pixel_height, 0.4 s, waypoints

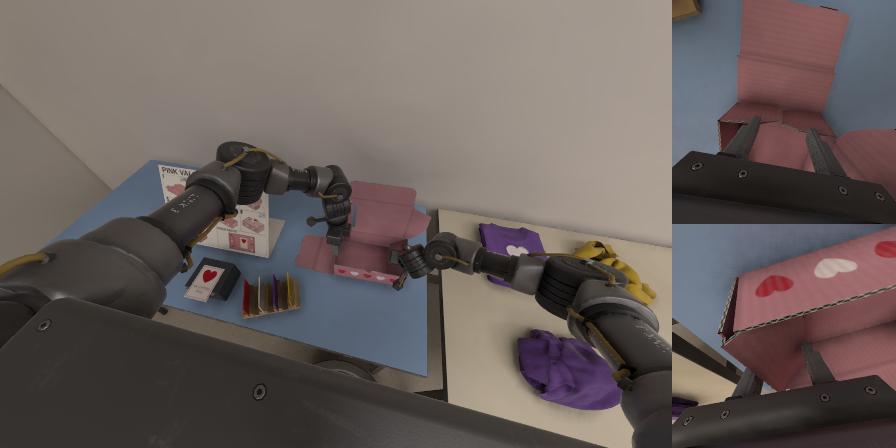R 230 719 407, 5 85 52, -98 -7 20, 48. L 12 694 453, 5 100 1, 26 -2 97, 64. Base. Camera 774, 0 79 62, 100 0 0

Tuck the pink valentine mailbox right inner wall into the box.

R401261030495501493491 L337245067498500501500 B500500500
